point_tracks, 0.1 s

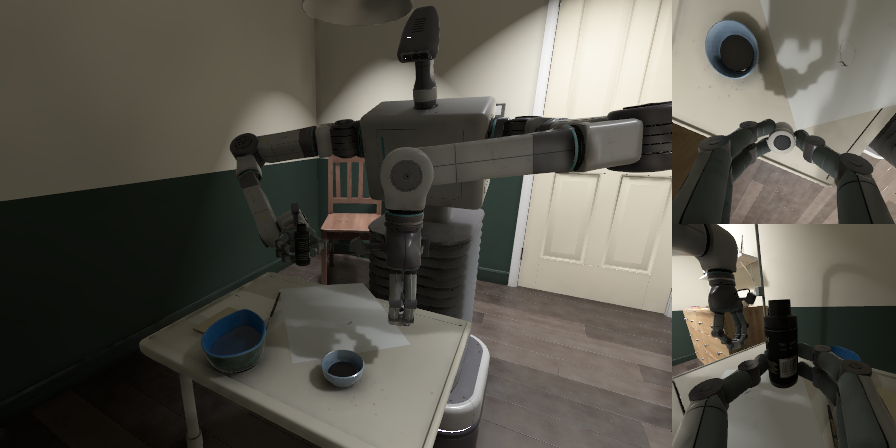R -74 62 732, 19 27 -95, -98 5 -18, 25, tips 0 -23 145, 12 20 146, -12 20 146. L 107 148 577, 0 96 27, 9 -26 96, 19, tips 0 18 145, 12 -17 146, -12 -19 146. Camera 380, -1 -96 -27
0: (296.4, 234.9, 0.845)
1: (311.1, 250.8, 0.736)
2: (290.2, 252.2, 0.728)
3: (0.000, -0.023, 0.145)
4: (0.012, 0.020, 0.146)
5: (-0.012, 0.020, 0.146)
10: (401.3, 243.3, 0.545)
11: (396.8, 304.3, 0.595)
12: (398.8, 315.9, 0.558)
13: (0.000, 0.018, 0.145)
14: (0.012, -0.017, 0.146)
15: (-0.012, -0.019, 0.146)

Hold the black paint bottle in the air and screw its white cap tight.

0: (296.4, 234.9, 0.845)
1: (307.7, 251.0, 0.734)
2: (293.6, 252.0, 0.729)
3: (0.000, 0.006, 0.131)
4: (0.012, -0.002, 0.137)
5: (-0.012, -0.002, 0.137)
10: (390.4, 216.2, 0.571)
11: (386.6, 278.6, 0.614)
12: (389.0, 284.3, 0.591)
13: (0.000, 0.007, 0.141)
14: (0.012, -0.008, 0.143)
15: (-0.012, -0.009, 0.143)
